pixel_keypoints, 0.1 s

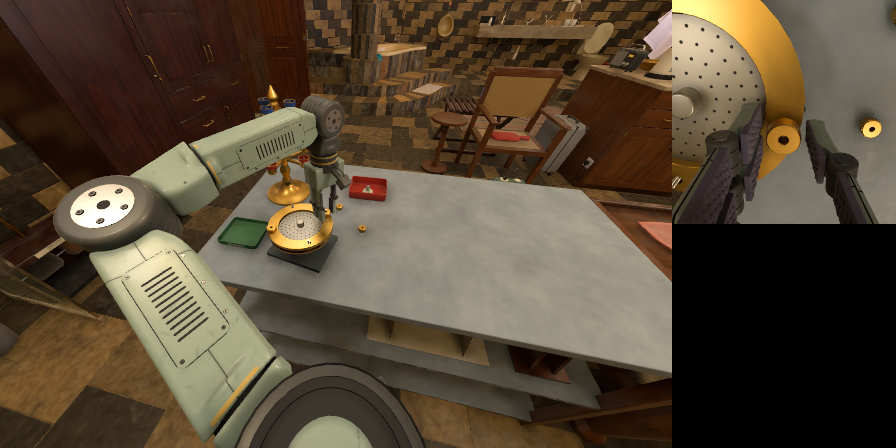R -28 -39 622, 0 72 69, 77 -44 46, 33. Base. Head -3 44. Camera 525, 0 -72 -69

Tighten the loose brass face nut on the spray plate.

R487421500485486491492469509 B500500500 E500500
